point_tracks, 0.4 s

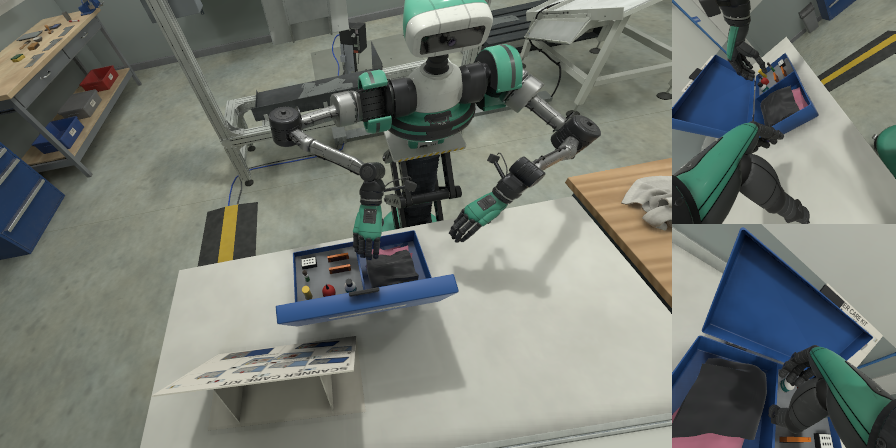R 114 67 899, 12 64 76, -20 76 -62, 42, tips 14 18 124, 21 75 125, 4 75 125, -13 76 122, -27 78 109. L 408 9 935, 14 61 78, 95 -31 7, 96, tips 15 12 123, 21 -106 124, 4 -106 125, -13 -106 122, -27 -101 104. Base. Camera 1781, -14 -61 -78
0: (373.1, 219.2, 0.808)
1: (375.2, 237.6, 0.918)
2: (372.7, 254.8, 0.879)
3: (0.014, 0.018, 0.124)
4: (0.021, 0.075, 0.125)
5: (0.004, 0.075, 0.125)
6: (-0.013, 0.076, 0.122)
7: (-0.027, 0.078, 0.109)
10: (478.2, 199.5, 0.842)
11: (486.9, 219.8, 0.940)
12: (451.9, 231.9, 0.931)
13: (0.015, 0.012, 0.123)
14: (0.021, -0.106, 0.124)
15: (0.004, -0.106, 0.125)
16: (-0.013, -0.106, 0.122)
17: (-0.027, -0.101, 0.104)
base: (0.000, 0.000, 0.000)

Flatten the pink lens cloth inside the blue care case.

0: (375.5, 219.0, 0.806)
1: (375.9, 236.4, 0.918)
2: (377.9, 253.8, 0.880)
3: (0.015, 0.018, 0.124)
4: (0.021, 0.076, 0.125)
6: (-0.013, 0.076, 0.121)
7: (-0.028, 0.078, 0.109)
10: (458.2, 202.8, 0.847)
11: (469.9, 224.5, 0.941)
12: (432.9, 233.0, 0.941)
13: (0.015, 0.013, 0.123)
15: (0.004, -0.107, 0.125)
17: (-0.028, -0.104, 0.103)
